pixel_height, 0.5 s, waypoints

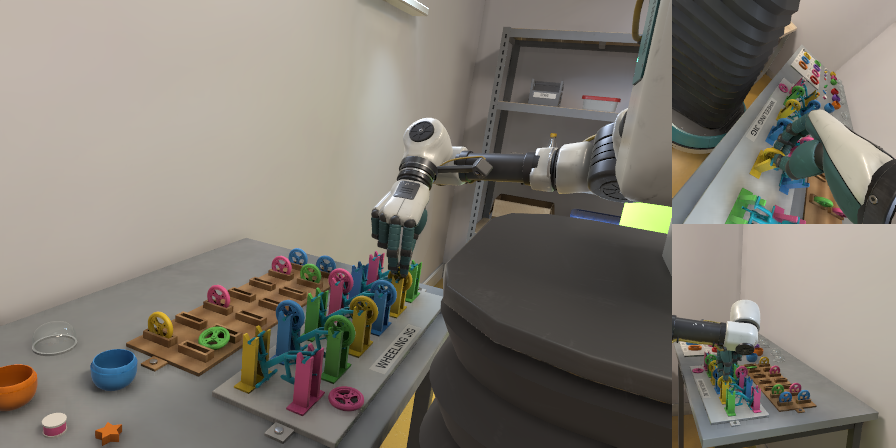R 133 269 772, -2 100 -6, -43 -6 -90, 3, tips 16 37 124, 24 56 125, 7 55 125, -10 43 56, -22 41 51. Base. Camera 359, 3 26 96, 100 -10 0

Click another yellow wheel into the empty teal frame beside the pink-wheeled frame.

R400265088500500500515t500493500i500508500m500510500r500498505l500498505 B500500500
